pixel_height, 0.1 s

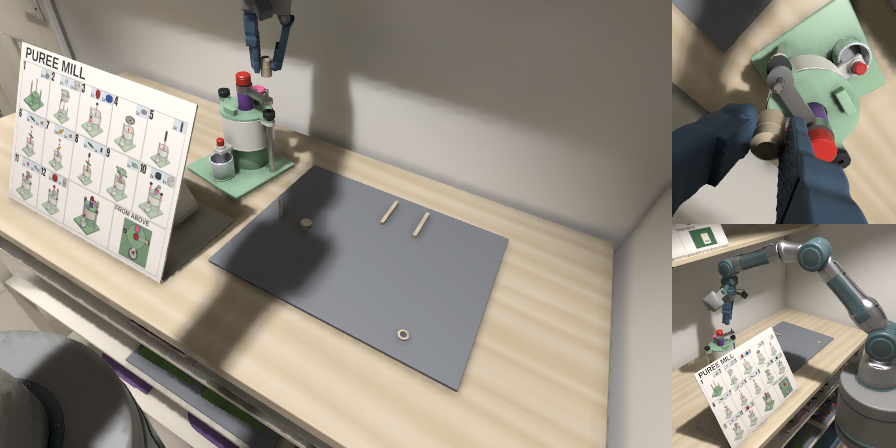R -127 298 766, -2 99 14, -100 -2 -2, 20. Base. Camera 546, 4 68 73, 100 -6 0

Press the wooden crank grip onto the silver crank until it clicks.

R259065251500499500491 B500500500
